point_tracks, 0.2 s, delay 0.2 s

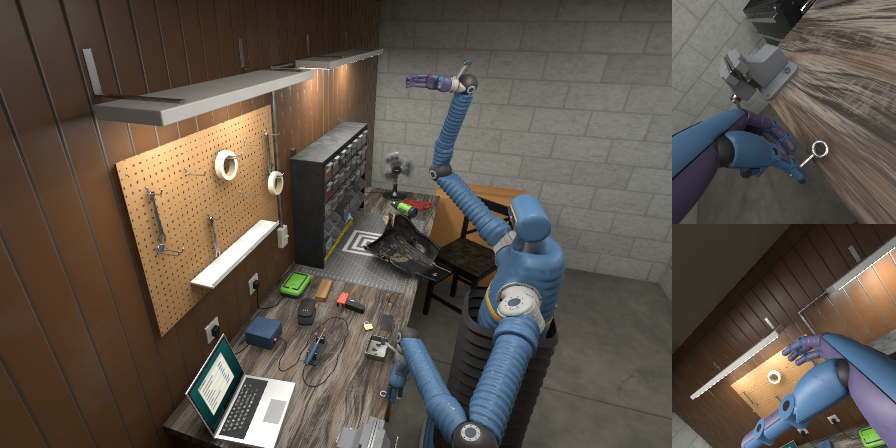R 353 -564 1558, -63 40 -67, -77 -39 49, 116, tips 15 -27 139, 23 111 142, 6 111 142, -11 112 137. L 229 662 1530, 2 81 58, 38 -54 75, 27, tips 15 -20 144, 24 -62 142, 6 -63 142, -9 -32 70. Camera 1331, 1 -89 -46
0: (436.3, 78.3, 1.638)
1: (438.1, 86.5, 1.524)
2: (408.1, 79.3, 1.592)
3: (0.015, -0.027, 0.139)
4: (0.023, 0.111, 0.142)
5: (0.006, 0.111, 0.142)
6: (-0.011, 0.112, 0.137)
10: (395.0, 372.5, 1.460)
11: (394.5, 385.4, 1.548)
12: (391.3, 395.7, 1.512)
13: (0.015, -0.020, 0.144)
14: (0.024, -0.062, 0.142)
15: (0.006, -0.063, 0.142)
16: (-0.009, -0.032, 0.070)

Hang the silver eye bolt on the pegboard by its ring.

10: (396.7, 373.8, 1.457)
11: (395.5, 385.8, 1.546)
12: (393.1, 396.6, 1.510)
